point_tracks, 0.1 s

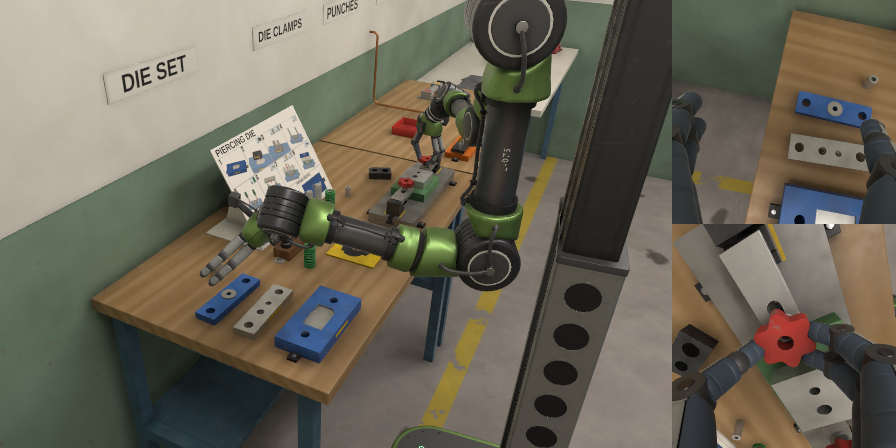R 293 -214 1903, -3 86 50, 69 38 -61, 30, tips 0 -23 145, 12 26 147, -12 21 145. L -209 62 1151, -65 51 56, 34 -47 82, 126, tips 0 75 145, 12 -74 147, -12 -74 147. Base. Camera 869, 3 -86 -50
0: (428.7, 122.7, 1.843)
1: (418.7, 155.2, 1.918)
2: (430.6, 159.9, 1.888)
3: (0.000, -0.023, 0.145)
4: (0.012, 0.026, 0.147)
5: (-0.012, 0.021, 0.145)
10: (264.5, 223.2, 1.084)
11: (246.3, 236.4, 1.211)
12: (210.2, 274.1, 1.092)
13: (0.000, 0.075, 0.145)
14: (0.012, -0.074, 0.147)
15: (-0.012, -0.074, 0.147)
base: (0.000, 0.000, 0.000)

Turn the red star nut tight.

0: (428.5, 122.6, 1.844)
1: (420.9, 155.7, 1.916)
2: (428.1, 159.4, 1.892)
3: (0.000, -0.019, 0.144)
4: (0.012, 0.017, 0.145)
5: (-0.012, 0.021, 0.146)
10: (264.5, 223.4, 1.084)
11: (246.2, 236.3, 1.211)
12: (210.1, 274.2, 1.092)
